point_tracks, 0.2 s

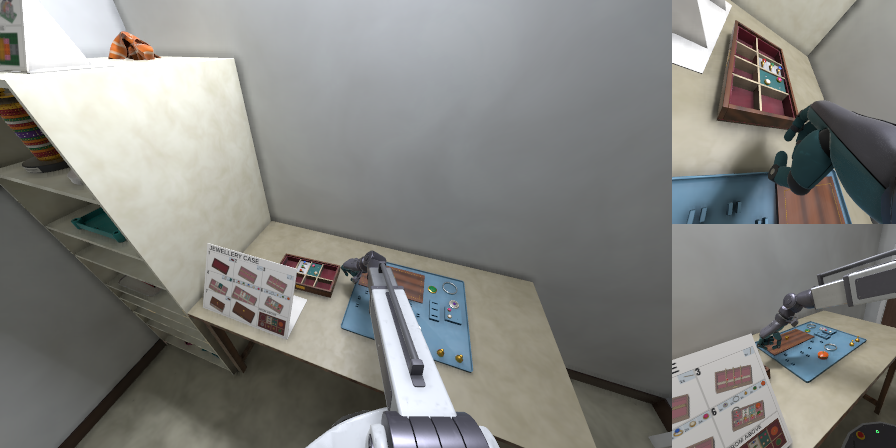R 64 252 1061, 0 77 63, -66 -48 58, 4, tips 18 31 104, 18 64 105, 6 36 86, -9 31 78, -18 32 70. Base. Camera 934, 0 -78 -63
0: (349.9, 259.9, 0.985)
1: (350.6, 278.9, 1.054)
2: (347.0, 275.7, 1.068)
3: (0.018, 0.031, 0.104)
4: (0.018, 0.064, 0.105)
5: (0.006, 0.036, 0.086)
6: (-0.009, 0.031, 0.078)
7: (-0.018, 0.032, 0.070)
base: (0.000, 0.000, 0.000)

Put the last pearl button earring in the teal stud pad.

0: (362.1, 263.0, 0.972)
1: (362.3, 282.2, 1.040)
2: (358.5, 278.8, 1.055)
3: (0.017, 0.031, 0.104)
